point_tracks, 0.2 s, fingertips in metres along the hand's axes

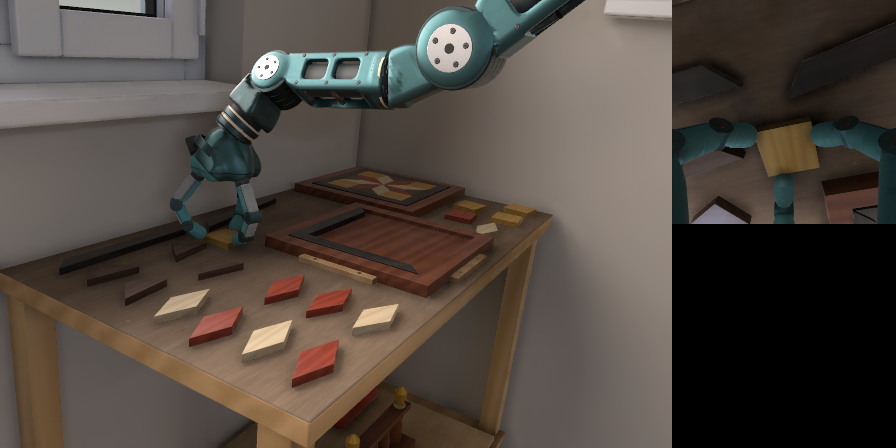R -166 18 877, -8 95 31, 97 0 26, 51, tips 0 -34 141, 30 17 141, -28 16 141. Base. Camera 308, 8 -95 -30
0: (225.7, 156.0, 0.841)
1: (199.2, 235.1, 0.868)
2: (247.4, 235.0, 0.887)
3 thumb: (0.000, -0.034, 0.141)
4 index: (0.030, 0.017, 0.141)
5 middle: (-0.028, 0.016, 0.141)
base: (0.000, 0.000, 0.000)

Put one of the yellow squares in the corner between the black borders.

0: (225.5, 156.7, 0.841)
1: (204.4, 235.9, 0.871)
2: (242.2, 235.7, 0.885)
3 thumb: (0.000, -0.032, 0.140)
4 index: (0.024, 0.014, 0.139)
5 middle: (-0.022, 0.013, 0.138)
